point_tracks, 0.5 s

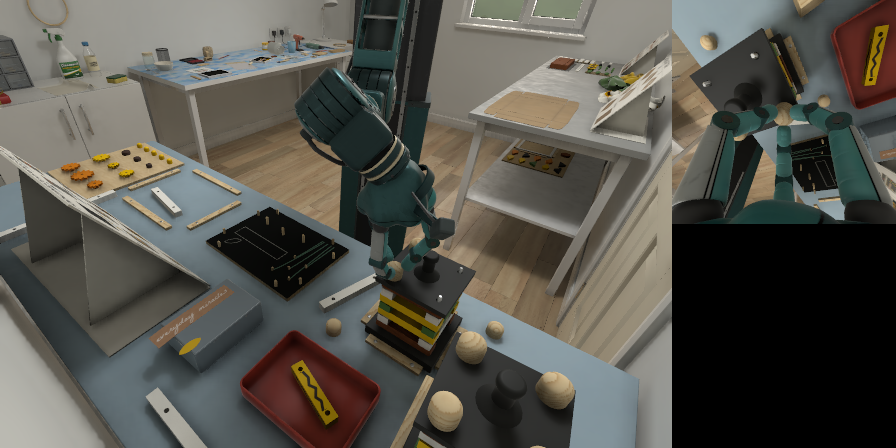R 86 56 510, 9 80 59, -99 2 12, 19, tips 0 -17 152, 15 8 153, -16 9 152. Base. Camera 501, 3 -81 -58
0: (394.7, 191.1, 0.440)
1: (407.1, 260.9, 0.508)
2: (380.5, 261.2, 0.513)
3: (0.000, -0.017, 0.152)
4: (0.015, 0.008, 0.153)
5: (-0.016, 0.009, 0.152)
base: (0.000, 0.000, 0.000)

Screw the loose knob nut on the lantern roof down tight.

0: (394.4, 195.5, 0.444)
1: (399.2, 267.8, 0.508)
2: (387.6, 260.0, 0.523)
3: (0.000, -0.013, 0.152)
4: (0.010, 0.006, 0.151)
5: (-0.008, 0.005, 0.153)
